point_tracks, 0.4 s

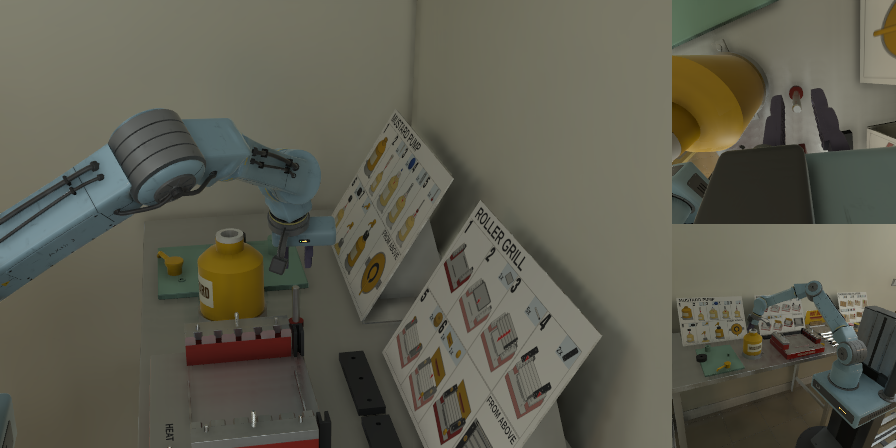R -81 63 1542, -4 72 70, 100 -3 8, 27. Base. Camera 784, 1 -92 -39
0: (287.6, 208.9, 1.458)
1: (273.7, 260.2, 1.540)
2: (301.4, 259.3, 1.544)
base: (0.000, 0.000, 0.000)

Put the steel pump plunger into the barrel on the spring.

0: (282.0, 215.0, 1.433)
1: (272.4, 265.9, 1.518)
2: (300.4, 266.9, 1.515)
